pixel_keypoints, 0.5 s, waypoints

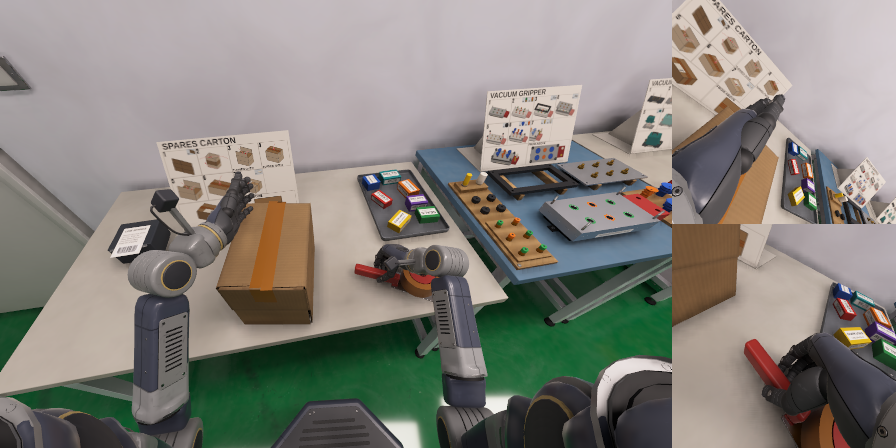R 133 142 707, -27 70 66, -23 -71 66, 18, tips 27 26 125, 21 63 126, 3 54 120, -12 58 120, -27 58 109. L -143 -57 520, 86 -30 42, 52 49 -70, 30, tips 56 -104 74, 27 -143 97, 4 -153 102, -18 -145 98, -40 -123 85. Base. Head -3 47. Camera 1407, 0 -68 -73

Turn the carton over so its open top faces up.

R561532499548585484539555514t489489500i500516500m501524505r500520501l500523501 L375483499438468495429452504i500501500m500500500l500500501 B500500500
